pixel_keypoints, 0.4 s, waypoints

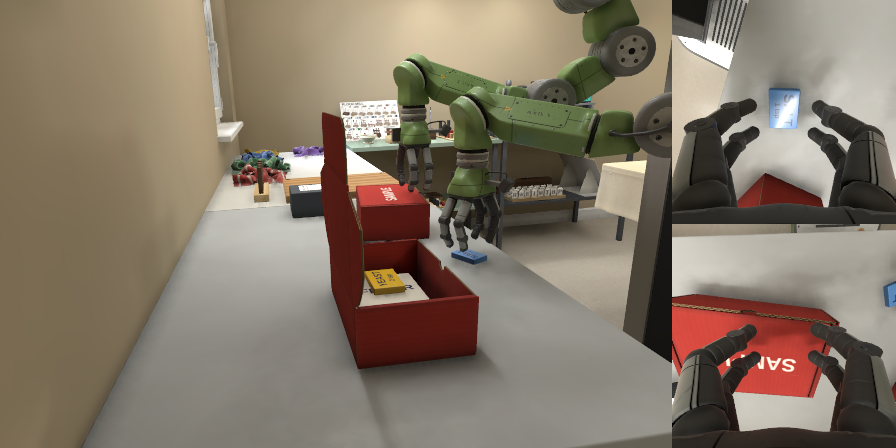R 191 -101 1129, 5 96 28, 15 27 -95, 59, tips 18 -38 147, 18 37 146, -18 37 146, -18 -37 147. L 274 30 943, 5 96 28, -82 19 -54, 61, tips 18 39 146, 18 -38 146, -18 -38 146, -18 38 147. Base. Camera 346, -4 -96 -28

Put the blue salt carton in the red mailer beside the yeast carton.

R576363500572433497581440503t500500500i500500500m500500500r500500500 L633455509621545516639535502t500486500i500513500m500513500r500487500 B500500500
